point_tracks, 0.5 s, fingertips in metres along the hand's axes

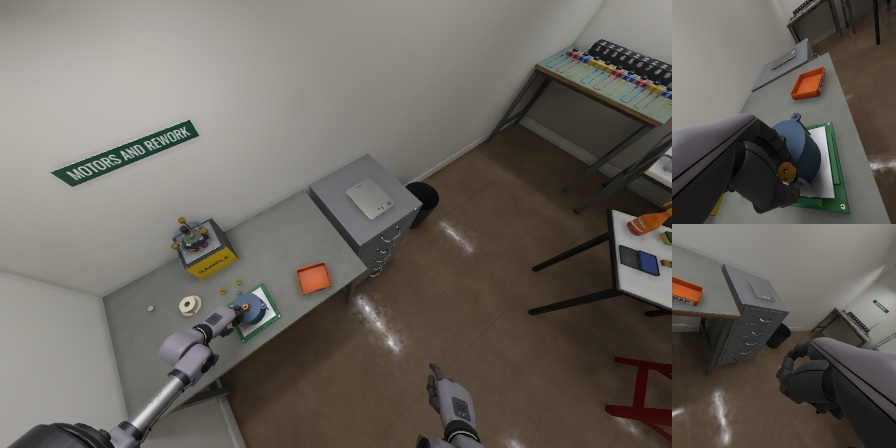R 260 451 631, 0 50 87, 31 -82 48, 0, tips 32 78 94, 26 110 121, 5 41 64, -11 37 59, -27 36 54. L -362 357 849, 0 50 87, -43 78 -45, 31, tips 15 -23 125, 23 -70 125, 5 -70 125, -11 -40 66, -27 -38 59. Base. Camera 1019, 0 -50 -87
0: (451.8, 398.9, 0.527)
1: (432.1, 396.8, 0.626)
2: (433.0, 388.1, 0.636)
3 thumb: (0.032, 0.078, 0.094)
4 index: (0.026, 0.110, 0.121)
5 middle: (0.005, 0.041, 0.064)
6 ring: (-0.011, 0.037, 0.059)
7 little: (-0.027, 0.036, 0.054)
10: (219.9, 317.6, 0.745)
11: (229.4, 329.7, 0.838)
12: (238.3, 315.8, 0.861)
13 thumb: (0.015, -0.023, 0.125)
14 index: (0.023, -0.070, 0.125)
15 middle: (0.005, -0.070, 0.125)
16 ring: (-0.011, -0.040, 0.066)
17 little: (-0.027, -0.038, 0.059)
base: (0.000, 0.000, 0.000)

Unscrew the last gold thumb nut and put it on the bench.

0: (451.7, 398.8, 0.527)
1: (432.1, 396.8, 0.627)
2: (433.0, 388.0, 0.636)
4 index: (0.027, 0.110, 0.121)
5 middle: (0.005, 0.040, 0.064)
6 ring: (-0.011, 0.038, 0.058)
10: (219.7, 317.5, 0.744)
11: (226.2, 324.6, 0.845)
12: (241.0, 320.7, 0.852)
13 thumb: (0.015, -0.024, 0.125)
14 index: (0.022, -0.071, 0.126)
